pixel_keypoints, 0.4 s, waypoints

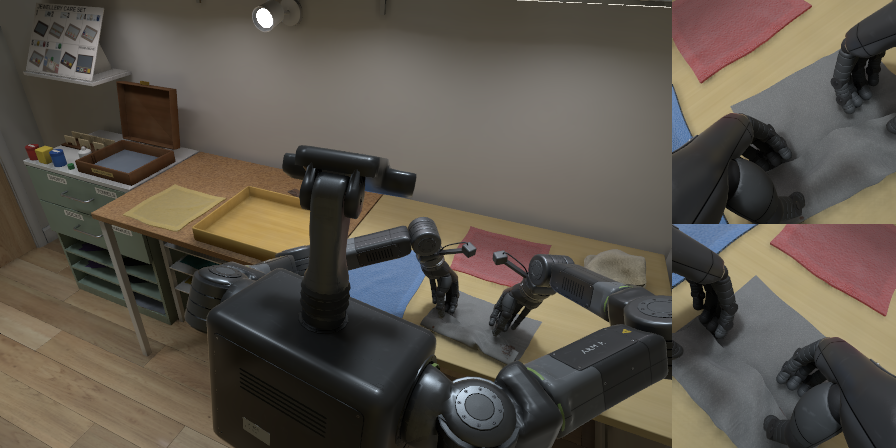R 386 247 1118, -40 88 25, 26 -15 95, 37, tips 15 21 124, 21 72 125, 4 74 125, -12 71 122, -28 73 109. L 277 217 1167, 0 100 7, -58 6 -82, 39, tips 15 -20 124, 21 -73 125, 4 -74 125, -13 -73 121, -28 -75 109. Base. Camera 1602, -1 -84 -54

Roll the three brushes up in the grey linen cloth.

R691574502670643513669630506t500501500i500500500m500499500r500502500l500502500 L618540506611612521619605513t500499500i500501500m500501499r500502500l500502500 B500500500
